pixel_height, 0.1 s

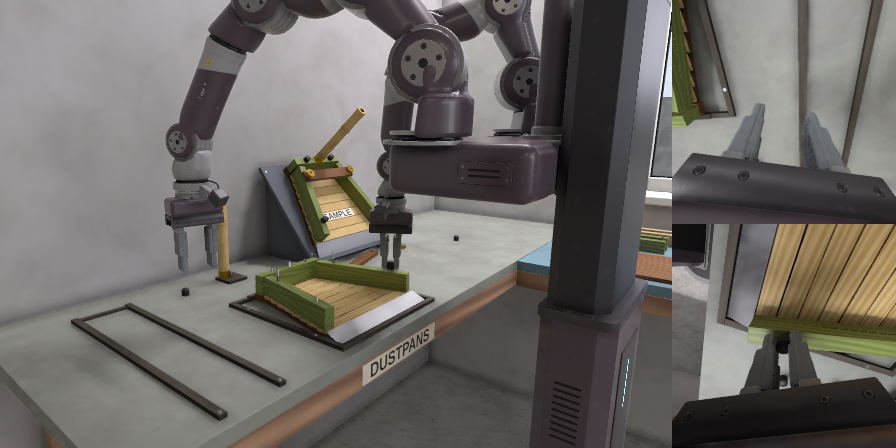R 125 306 1046, 1 100 0, -98 1 18, 16. L -262 248 857, 0 100 1, -82 0 -58, 44. Base. Camera 388, 0 20 98, 100 0 0

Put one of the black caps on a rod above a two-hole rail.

R389263078500500500484 L197260140 B500500500
